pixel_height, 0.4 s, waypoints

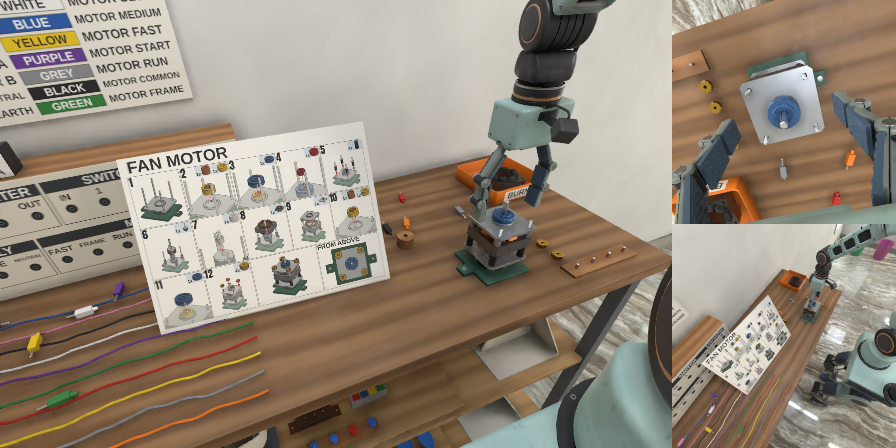R 280 348 514, 0 100 0, -94 0 -33, 104. Base. Camera 489, -3 59 81, 100 6 0

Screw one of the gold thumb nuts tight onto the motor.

R524174198500499500460
